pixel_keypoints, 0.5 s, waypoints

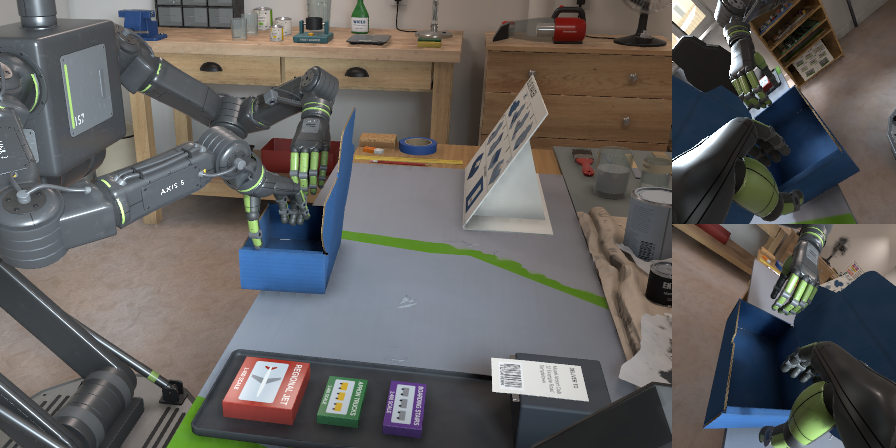R -111 9 1252, 9 86 50, 52 -47 72, 72, tips 15 3 124, 21 90 125, 4 91 125, -12 91 121, -27 92 108. L -68 -78 1452, -2 97 26, 14 -25 96, 45, tips 15 -17 125, 21 -77 125, 4 -76 125, -13 -77 122, -28 -80 109. Base. Camera 1324, 0 -92 -38

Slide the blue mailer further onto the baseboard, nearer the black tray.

R437420478435536472446492487t500500500i500500500m500500500r500500500l500500500 L466354500469438498463446502t500500500i500500500r500500500l500501499 B500500500
